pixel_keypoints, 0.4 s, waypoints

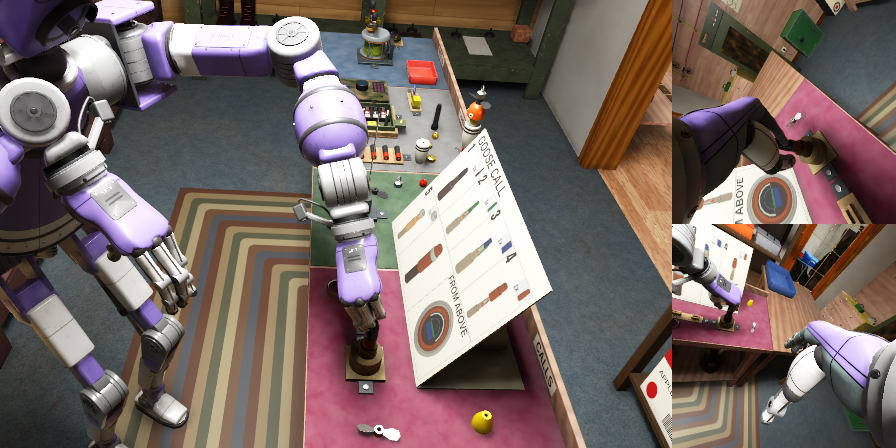R -231 60 683, -7 74 67, 87 37 -32, 96, tips 15 -12 123, 21 106 124, 4 106 125, -13 107 122. L 49 152 883, 28 74 61, 3 -64 77, 8, tips 15 -29 124, 16 -60 124, 6 -44 74, -10 -40 66. Base. Camera 808, 7 -74 -67

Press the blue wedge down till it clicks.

R301462499283545499353602500 L512577519530635525530664518t500500500i498478503m500500500r500500500 B500500500
